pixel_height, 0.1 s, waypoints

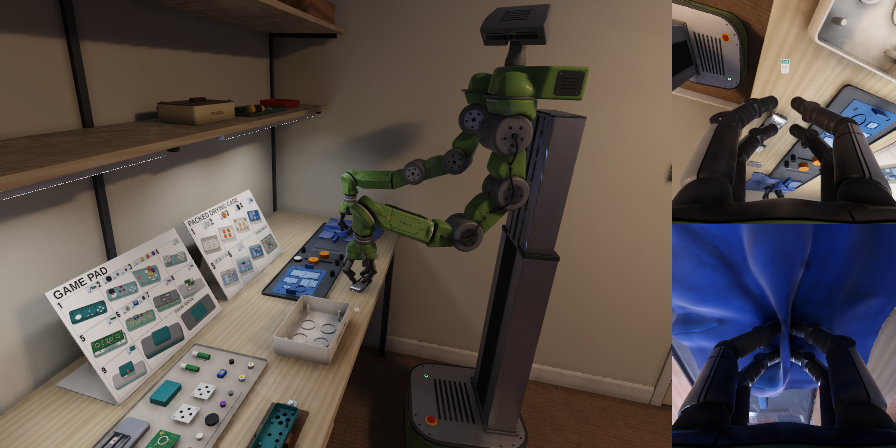R 84 698 1756, 0 100 0, 97 -1 -26, 3, tips 18 -9 145, 18 11 145, -18 10 145, -18 -9 145. L 94 615 1151, -2 97 24, -100 0 -8, 13, tips 18 15 146, 18 -15 147, -18 -15 146, -18 15 146. Base. Camera 730, 1 35 94, 100 -3 0

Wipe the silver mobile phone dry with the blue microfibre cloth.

R348230031500500500497t500513494i500482491m500481491r500518491 L357276115500501500499t500500500i500500500m500499500r500501500 B500500500
